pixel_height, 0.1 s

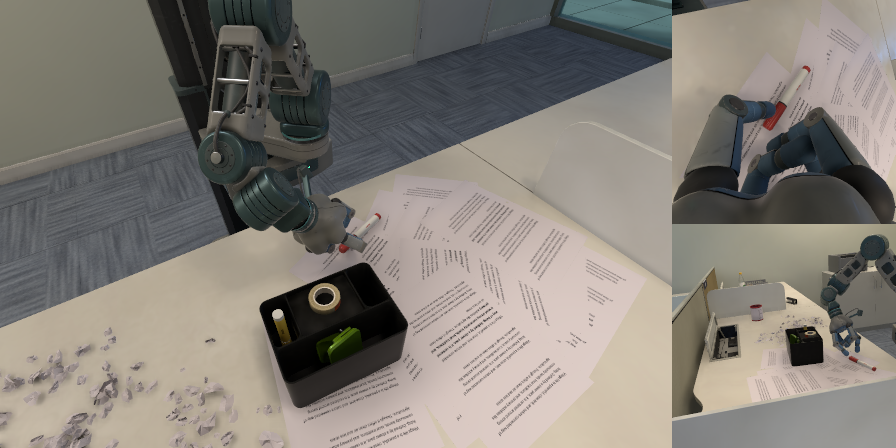R 0 544 491, 44 79 43, 73 -4 -68, 37, tips 0 -29 157, -14 0 121, 0 28 157, 23 0 95. Camera 594, -3 72 69, 100 4 0

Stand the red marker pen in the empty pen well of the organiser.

R345235047501500500501t500500500i494500489m500501500r500500504
